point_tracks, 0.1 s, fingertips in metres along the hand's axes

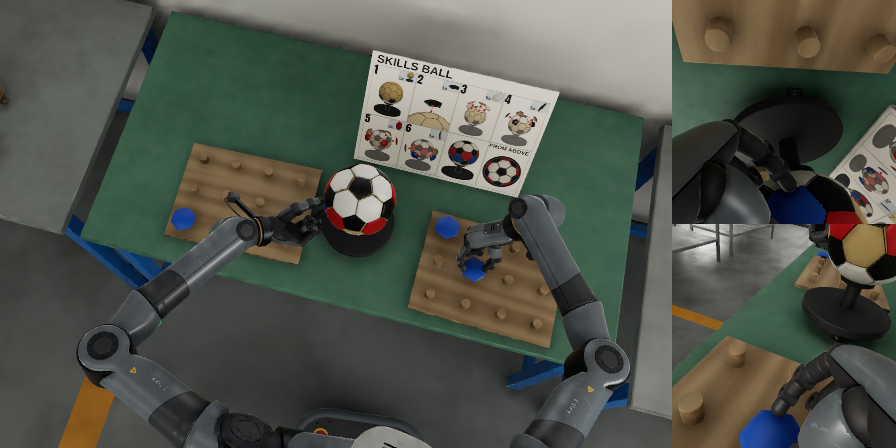R 323 96 1560, -6 68 73, -96 -22 14, 20, tips 16 21 123, 26 71 125, 6 45 64, -14 43 56. L -33 -35 1489, 86 -51 1, -28 -50 -82, 20, tips 16 -21 123, 26 -71 125, 6 -45 65, -13 -42 58. Base. Camera 2334, 0 -33 -95
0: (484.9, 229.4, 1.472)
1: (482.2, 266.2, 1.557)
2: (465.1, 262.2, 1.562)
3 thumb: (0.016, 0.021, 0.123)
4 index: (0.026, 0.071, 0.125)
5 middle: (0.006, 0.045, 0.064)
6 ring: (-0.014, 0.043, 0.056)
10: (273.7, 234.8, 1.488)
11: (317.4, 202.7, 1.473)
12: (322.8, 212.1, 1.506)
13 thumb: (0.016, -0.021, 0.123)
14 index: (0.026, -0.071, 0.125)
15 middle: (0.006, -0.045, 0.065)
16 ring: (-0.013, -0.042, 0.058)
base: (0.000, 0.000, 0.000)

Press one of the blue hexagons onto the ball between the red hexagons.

0: (484.8, 229.4, 1.474)
1: (478.8, 265.4, 1.559)
2: (468.2, 262.9, 1.563)
3 thumb: (0.018, 0.036, 0.120)
4 index: (0.025, 0.057, 0.121)
5 middle: (0.006, 0.045, 0.063)
6 ring: (-0.013, 0.042, 0.057)
10: (271.7, 229.1, 1.495)
11: (318.1, 202.6, 1.476)
12: (322.8, 211.3, 1.506)
13 thumb: (0.017, -0.023, 0.123)
14 index: (0.026, -0.069, 0.125)
15 middle: (0.006, -0.044, 0.067)
16 ring: (-0.013, -0.041, 0.060)
